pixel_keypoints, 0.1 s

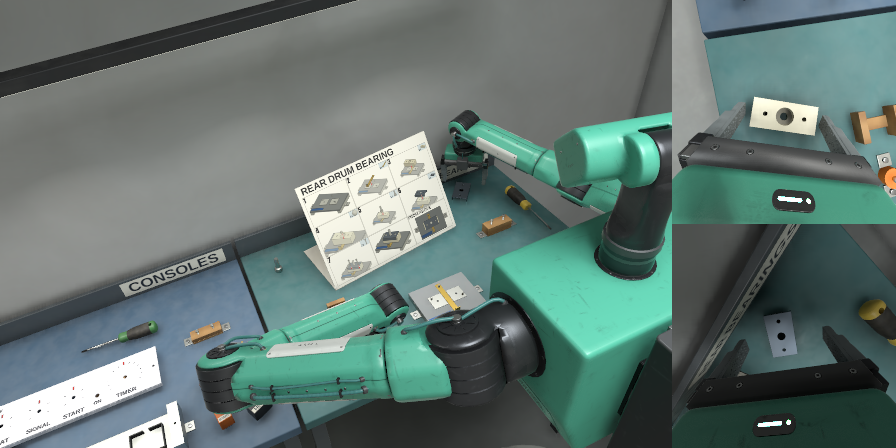R 403 -143 1637, 17 66 73, 93 13 -34, 110. L 28 317 1231, -39 70 59, -2 -65 76, 110. Base. Camera 1074, -12 -74 -66

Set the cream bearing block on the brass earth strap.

R626388500 L531655502510666502511735502 B500500500
